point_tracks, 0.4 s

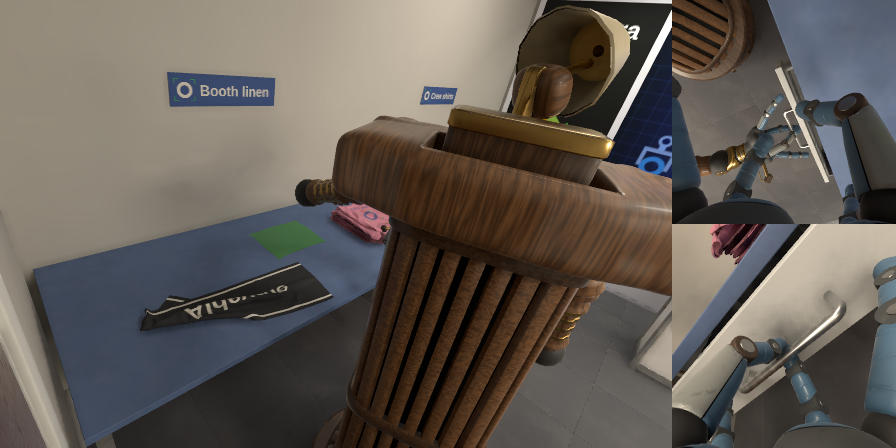R 384 316 1668, -69 -27 68, -3 94 35, 0, tips 0 -8 178, 127 0 171, 0 2 177, -127 0 171. L 271 138 1463, -14 87 47, -90 -31 31, 46, tips 0 33 179, 146 0 157, 0 -33 178, -146 0 157. Base. Camera 1703, 14 -87 -47
0: (435.2, 297.9, 1.587)
1: (413.7, 285.8, 1.665)
2: (413.3, 289.4, 1.672)
3: (0.000, -0.008, 0.178)
4: (0.127, 0.000, 0.171)
5: (0.000, 0.002, 0.177)
6: (-0.127, 0.000, 0.171)
10: (404.8, 231.1, 1.407)
11: (390.8, 252.6, 1.473)
12: (405.6, 257.9, 1.453)
13: (0.000, 0.033, 0.179)
14: (0.146, 0.000, 0.157)
15: (0.000, -0.033, 0.178)
16: (-0.146, 0.000, 0.157)
base: (0.000, 0.000, 0.000)

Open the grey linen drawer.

0: (442.1, 302.4, 1.566)
1: (420.0, 289.9, 1.643)
2: (419.5, 293.5, 1.650)
3: (0.000, 0.023, 0.154)
4: (0.117, 0.000, 0.176)
5: (0.000, -0.040, 0.141)
6: (-0.119, 0.000, 0.176)
10: (404.8, 231.1, 1.407)
11: (390.8, 252.6, 1.473)
12: (405.6, 257.8, 1.453)
13: (0.000, 0.034, 0.179)
14: (0.146, 0.000, 0.158)
15: (0.000, -0.034, 0.179)
16: (-0.146, 0.000, 0.158)
